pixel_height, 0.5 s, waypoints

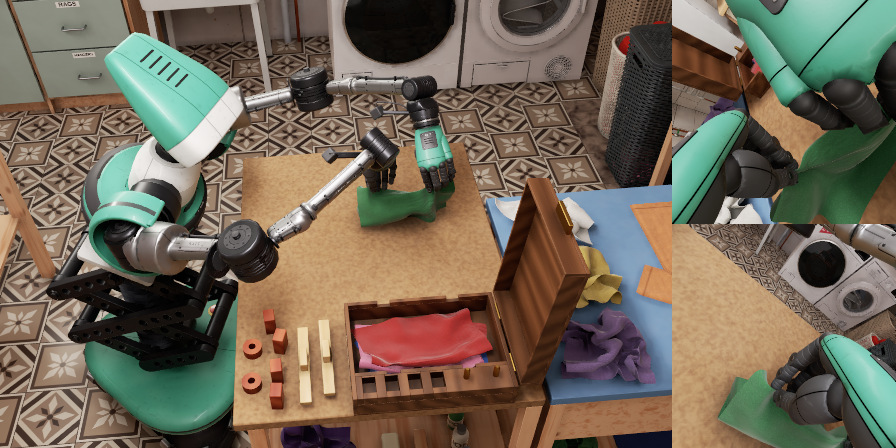R 40 1070 1216, 3 100 0, -3 0 100, 0, tips 14 46 123, 22 56 125, 3 47 124, -12 47 122, -28 49 110. L 175 1072 1217, 20 98 1, -3 0 100, 0, tips 15 -40 126, 21 -51 126, 4 -48 126, -12 -47 122, -27 -49 109. Base. Camera 1171, -3 70 72, 100 4 0

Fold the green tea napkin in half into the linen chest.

R373204071500499501500t503512495i499491496m501497499r500501500 L431204066500500507500t502478492i499511496m501506497r500500500l500499500 B500500500
